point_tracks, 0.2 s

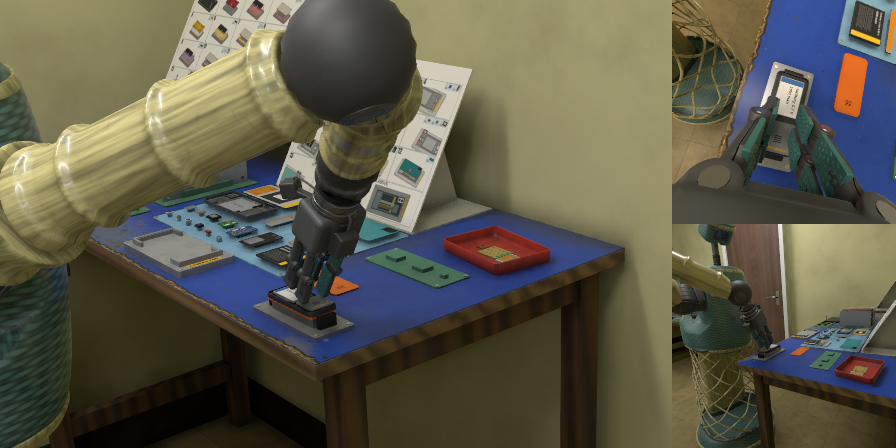R -39 79 1579, -25 71 66, 80 -24 55, 23. Base. Camera 645, -6 -95 -32
0: (328.3, 218.3, 1.500)
1: (295.2, 283.0, 1.567)
2: (320.0, 274.8, 1.591)
base: (0.000, 0.000, 0.000)

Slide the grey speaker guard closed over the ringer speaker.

0: (328.3, 224.6, 1.503)
1: (295.4, 289.0, 1.571)
2: (320.1, 280.7, 1.595)
